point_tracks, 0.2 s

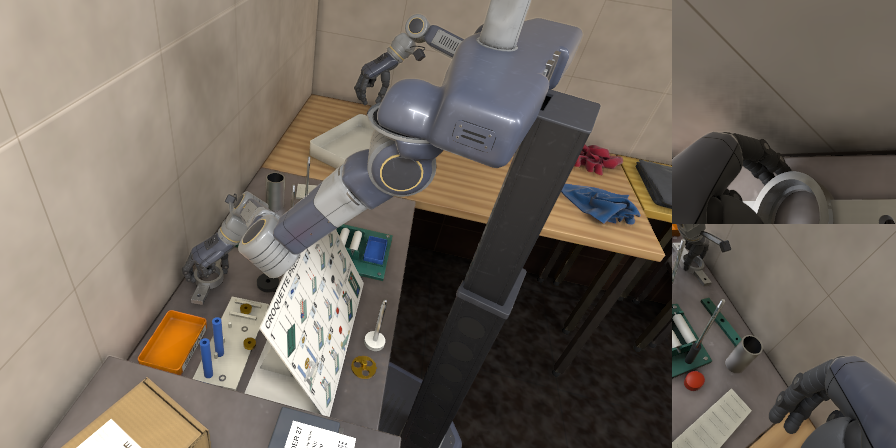R 108 -381 1409, -10 77 63, -97 7 -24, 27, tips 15 26 124, 24 68 126, 6 68 125, -10 40 66, -22 39 60. L -342 132 1236, -10 77 63, 92 -17 36, 68, tips 15 -5 124, 24 -88 125, 6 -89 125, -10 -40 60, -21 -39 54. Base. Camera 1744, 10 -77 -63
0: (376.7, 59.3, 1.334)
1: (377.7, 98.3, 1.415)
2: (363.0, 98.4, 1.403)
3: (0.015, 0.026, 0.124)
4: (0.024, 0.068, 0.126)
5: (0.006, 0.068, 0.125)
6: (-0.010, 0.040, 0.066)
7: (-0.022, 0.039, 0.060)
10: (204.3, 238.7, 1.161)
11: (224.1, 268.7, 1.252)
12: (190.8, 275.6, 1.220)
13: (0.015, -0.005, 0.124)
14: (0.024, -0.088, 0.125)
15: (0.006, -0.089, 0.125)
16: (-0.010, -0.040, 0.060)
17: (-0.021, -0.039, 0.054)
base: (0.000, 0.000, 0.000)

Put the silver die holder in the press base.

0: (376.9, 59.3, 1.333)
1: (377.8, 98.3, 1.415)
2: (363.1, 98.3, 1.403)
3: (0.015, 0.025, 0.124)
7: (-0.021, 0.039, 0.060)
10: (203.7, 234.8, 1.152)
11: (221.0, 265.8, 1.241)
12: (192.9, 271.6, 1.215)
13: (0.016, -0.035, 0.121)
14: (0.023, -0.073, 0.124)
15: (0.006, -0.072, 0.122)
16: (-0.010, -0.041, 0.058)
17: (-0.021, -0.039, 0.053)
